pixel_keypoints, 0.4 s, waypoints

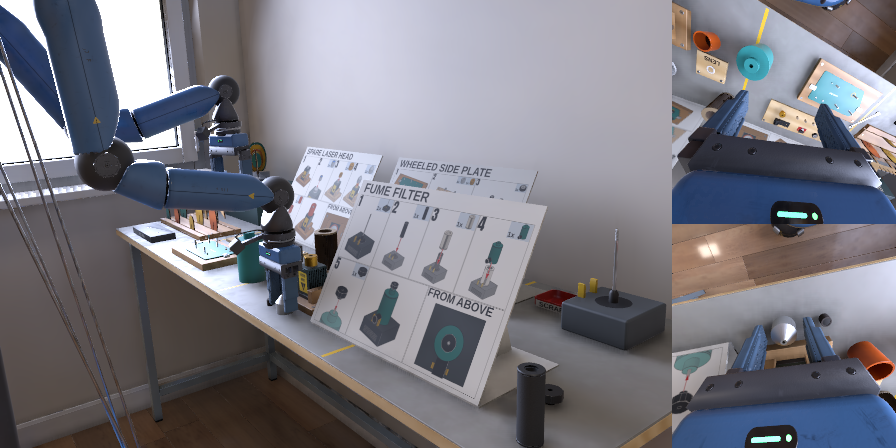R -109 160 1214, 5 97 22, -56 -16 81, 52. L -256 -100 1454, 5 97 23, -76 -11 65, 94. Base. Camera 1208, -5 -97 -23

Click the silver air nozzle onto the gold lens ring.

R443533501452621511442612491 L392366500 B500500500
